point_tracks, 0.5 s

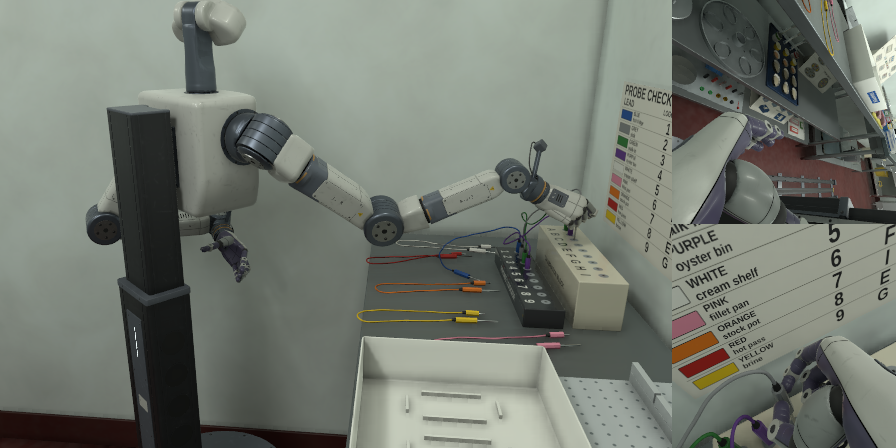R 596 -17 1421, 54 42 73, 70 25 -67, 2, tips 18 34 106, 20 57 108, 6 46 62, -10 43 55, -23 42 51. L -302 97 1556, -24 33 -91, -87 -50 5, 96, tips 15 12 123, 21 -106 124, 4 -106 125, -13 -107 122, -28 -104 102. Base. Camera 591, 1 -95 -31
0: (565.2, 193.5, 1.334)
1: (573.3, 214.9, 1.428)
2: (582.1, 217.1, 1.414)
3: (0.018, 0.034, 0.106)
4: (0.020, 0.057, 0.108)
5: (0.006, 0.046, 0.062)
6: (-0.010, 0.043, 0.055)
7: (-0.023, 0.042, 0.051)
10: (240.0, 242.7, 1.665)
11: (204.1, 248.2, 1.558)
12: (241.1, 269.9, 1.553)
13: (0.015, 0.012, 0.123)
14: (0.021, -0.106, 0.124)
15: (0.004, -0.106, 0.125)
16: (-0.013, -0.107, 0.122)
17: (-0.028, -0.104, 0.102)
base: (0.000, 0.000, 0.000)

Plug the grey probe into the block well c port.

0: (564.3, 199.4, 1.340)
1: (572.8, 221.2, 1.433)
2: (580.8, 223.3, 1.419)
3: (0.019, 0.043, 0.102)
4: (0.021, 0.047, 0.102)
6: (-0.011, 0.043, 0.055)
7: (-0.022, 0.042, 0.051)
